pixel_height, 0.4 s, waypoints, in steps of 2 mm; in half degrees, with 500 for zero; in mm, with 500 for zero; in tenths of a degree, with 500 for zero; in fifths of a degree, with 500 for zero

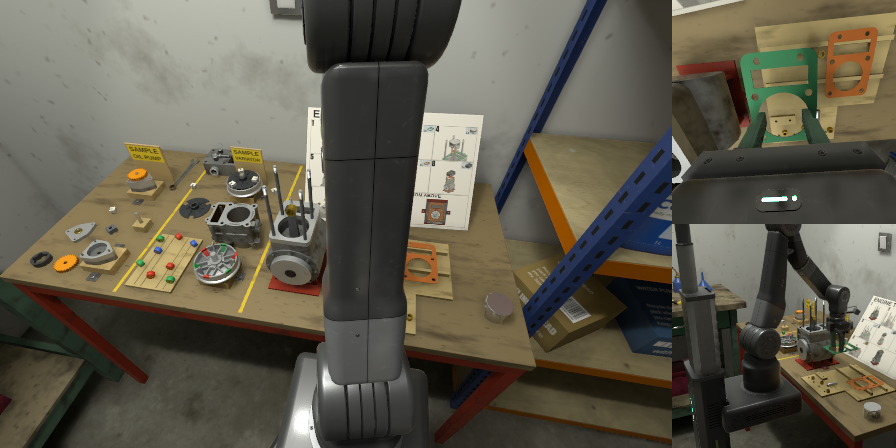R 73 560 496, 0 100 0, 99 0 -17, 51. Base. Head 9 46. Camera 1517, 0 72 70, 100 0 0

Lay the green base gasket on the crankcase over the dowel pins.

R359212528499500500502 B500500500 E499499
